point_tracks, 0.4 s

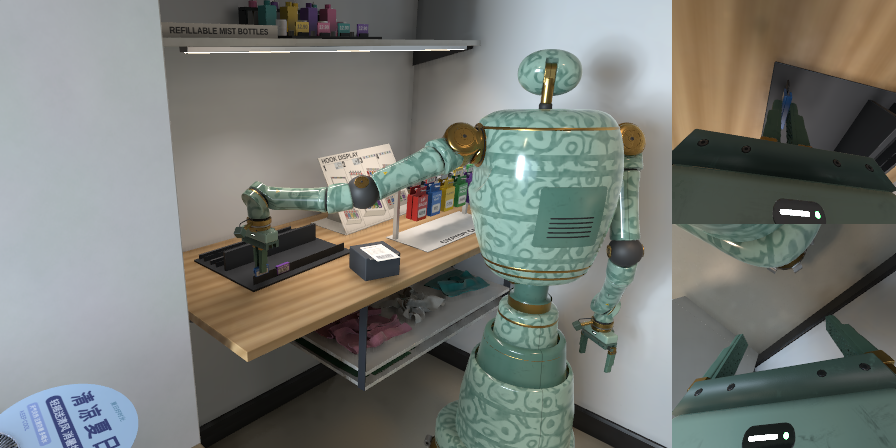R 891 465 1822, -1 94 33, -27 -32 91, 110. L -217 126 1531, -1 95 32, -72 -23 65, 9. Base. Camera 1500, 1 -94 -33
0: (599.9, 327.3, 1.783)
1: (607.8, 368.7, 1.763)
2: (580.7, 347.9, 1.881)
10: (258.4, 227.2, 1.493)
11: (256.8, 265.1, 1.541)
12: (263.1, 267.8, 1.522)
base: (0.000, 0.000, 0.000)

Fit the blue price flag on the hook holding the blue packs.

10: (272.3, 196.6, 1.497)
11: (271.3, 235.5, 1.543)
12: (275.7, 237.2, 1.530)
